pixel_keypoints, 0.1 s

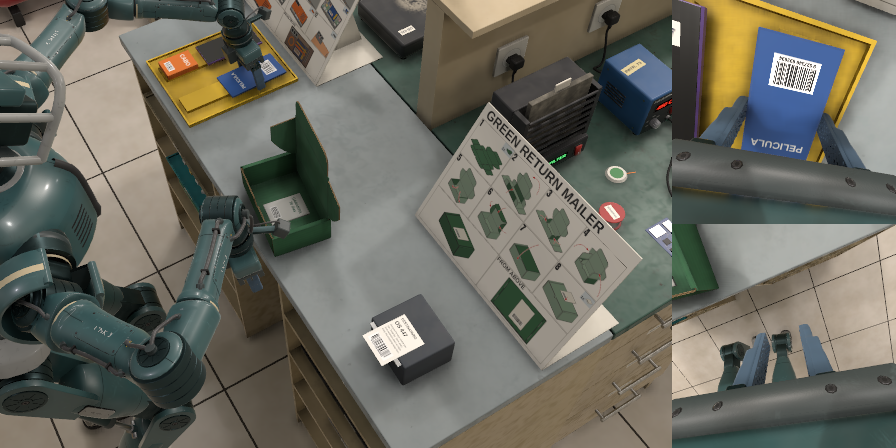R -155 96 1512, 14 53 83, 38 75 -55, 35. L -204 -361 1976, 13 51 85, 55 67 -49, 78. Base. Camera 2278, -1 -58 -82

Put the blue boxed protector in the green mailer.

L404218496424287497405255495
